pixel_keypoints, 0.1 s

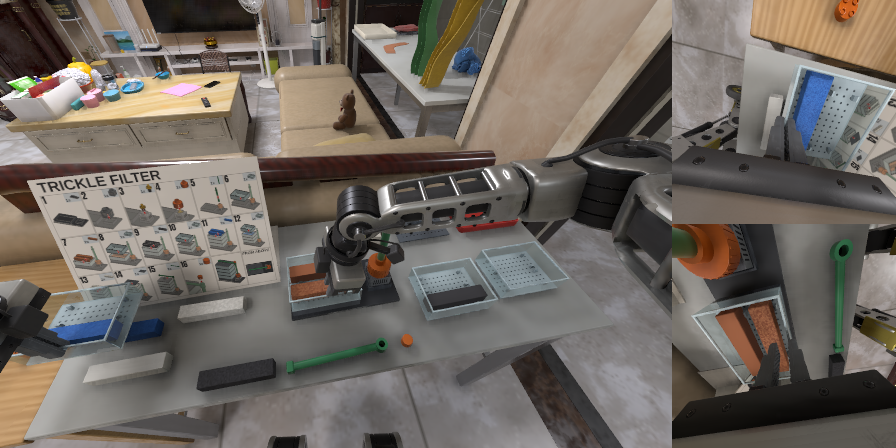R -10 123 497, -20 66 72, 19 75 -63, 14. L -455 201 403, 0 68 74, -17 -73 67, 3. Base. Camera 1313, 0 -68 -74

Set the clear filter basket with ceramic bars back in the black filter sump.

R495515532487554541491588516 L144640499223675496217692504 B500500500
